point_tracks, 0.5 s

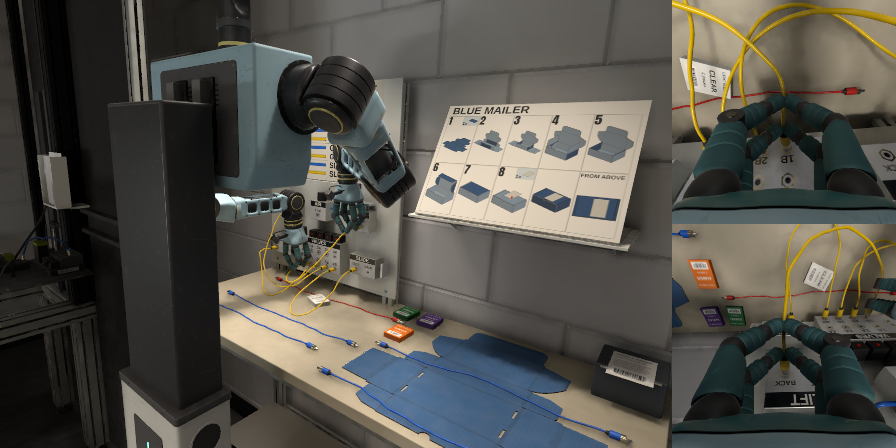R 39 10 1221, 4 96 29, -75 -16 64, 0, tips 19 -7 131, 19 6 130, -19 8 131, -19 -8 131. L -129 135 1391, 6 95 31, -68 -19 71, 0, tips 19 6 130, 19 -6 130, -19 -8 131, -19 7 130. Base. Camera 520, 2 -98 -21
0: (347.2, 186.2, 1.187)
1: (350.9, 226.9, 1.215)
2: (345.7, 225.7, 1.228)
3: (0.019, -0.007, 0.131)
4: (0.019, 0.006, 0.130)
5: (-0.019, 0.008, 0.131)
6: (-0.019, -0.008, 0.131)
10: (293.1, 229.6, 1.353)
11: (294.7, 262.7, 1.398)
12: (298.4, 264.2, 1.384)
13: (0.019, 0.006, 0.130)
14: (0.019, -0.006, 0.130)
15: (-0.019, -0.008, 0.131)
16: (-0.019, 0.007, 0.130)
base: (0.000, 0.000, 0.000)

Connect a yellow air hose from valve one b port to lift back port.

0: (349.1, 185.9, 1.192)
1: (352.8, 226.5, 1.220)
2: (347.6, 225.3, 1.233)
3: (0.019, -0.003, 0.129)
4: (0.019, 0.000, 0.128)
5: (-0.019, 0.000, 0.127)
6: (-0.019, 0.000, 0.127)
10: (295.1, 229.0, 1.359)
11: (296.6, 261.9, 1.403)
12: (300.3, 263.4, 1.389)
13: (0.019, 0.003, 0.129)
14: (0.019, -0.001, 0.128)
15: (-0.019, -0.001, 0.127)
16: (-0.019, 0.001, 0.127)
